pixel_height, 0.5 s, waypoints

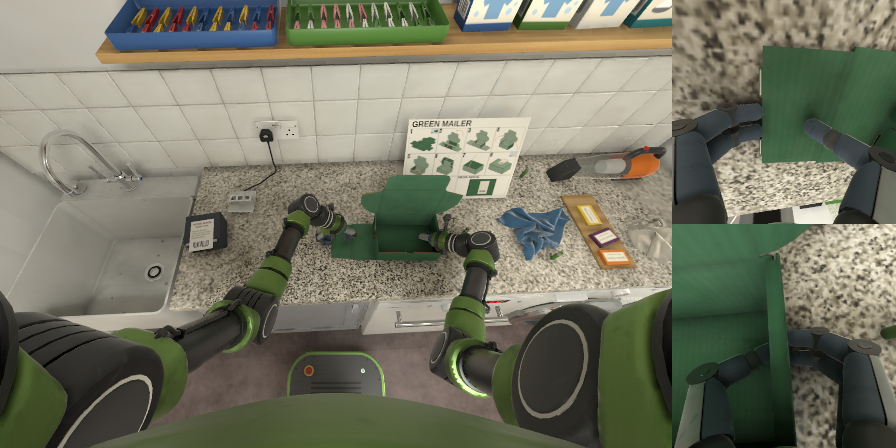R 349 881 470, 1 79 62, 100 -1 -1, 5, tips 0 -11 129, 12 11 130, -12 11 130. L 7 892 447, 14 99 0, 99 -14 0, 40, tips 0 29 129, 12 -28 131, -12 -28 130. Base. Head 0 60. Camera 895, 0 86 50, 100 0 0

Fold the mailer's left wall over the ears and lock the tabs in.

R430235002504500500495t500504497i500498499m500497499 L339238016500500480489t500500500i500501500m500501500 B500500500
